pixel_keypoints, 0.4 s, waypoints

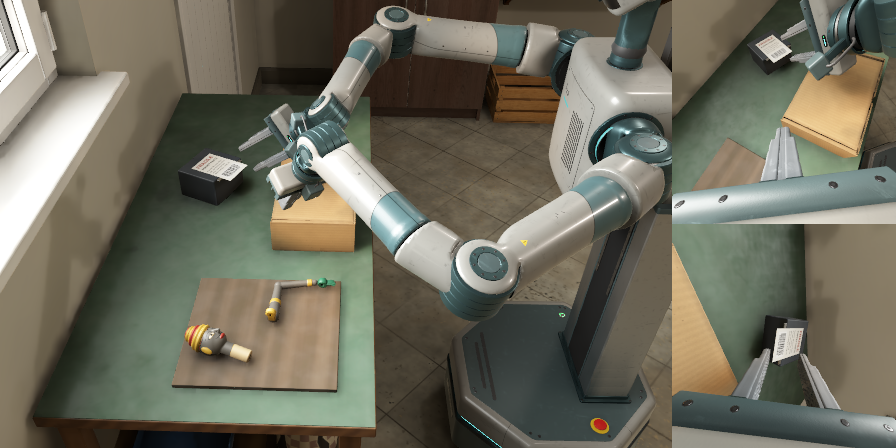R -197 -160 1521, -71 26 65, -55 -78 -28, 48. L -102 -45 1314, -31 33 89, 84 -34 42, 0. Base. Camera 967, 0 -78 -63

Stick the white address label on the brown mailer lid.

R431390529408431528392397528 L465431500 B500500500
